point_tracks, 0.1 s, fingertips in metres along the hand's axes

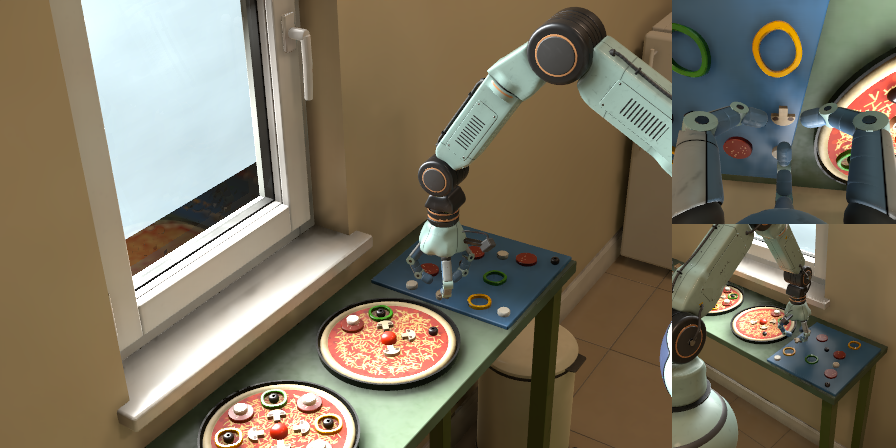R 209 121 1898, 5 86 50, -84 31 -45, 41, tips 0 -29 133, 25 14 133, -25 15 132. Base. Camera 1097, -5 -87 -50
0: (442.2, 232.3, 1.838)
1: (454.2, 279.7, 1.912)
2: (429.5, 290.2, 1.885)
3 thumb: (0.000, -0.029, 0.133)
4 index: (0.025, 0.014, 0.133)
5 middle: (-0.025, 0.015, 0.132)
base: (0.000, 0.000, 0.000)

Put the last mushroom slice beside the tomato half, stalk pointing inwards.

0: (443.9, 239.1, 1.847)
1: (453.9, 287.0, 1.918)
2: (433.0, 295.5, 1.897)
3 thumb: (0.000, -0.023, 0.133)
4 index: (0.021, 0.012, 0.133)
5 middle: (-0.021, 0.012, 0.132)
